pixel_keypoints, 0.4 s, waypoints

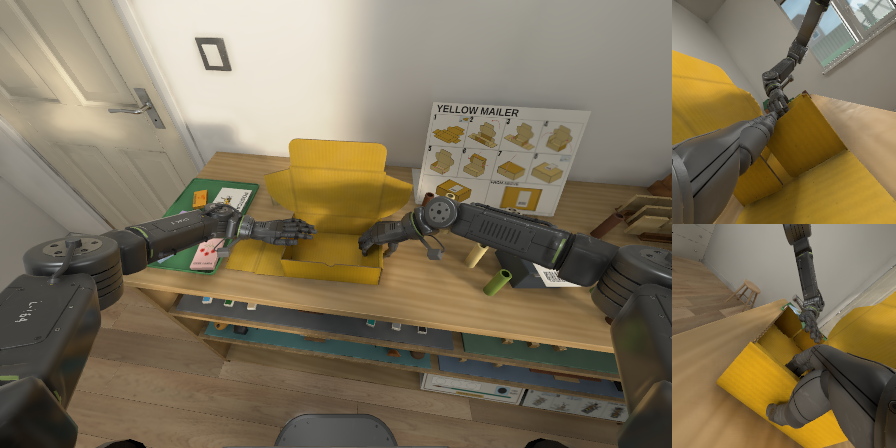R 102 77 653, -17 63 76, -97 -22 -3, 34, tips 13 20 105, 18 65 105, 3 68 105, -10 64 103, -23 59 92. L -122 71 689, 54 63 56, -84 40 35, 23, tips 40 -90 61, 22 -120 81, 4 -129 85, -15 -122 82, -34 -101 72. Base. Head 0 49. Camera 582, 0 -66 -75

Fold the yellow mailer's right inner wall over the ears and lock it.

R555506521544549518535547519t505538481i499474493m500485497r500493498l500499500 L425500508447546509463536506t503503503i500501501m500500500r500501501l499500501 B501501500 E500499
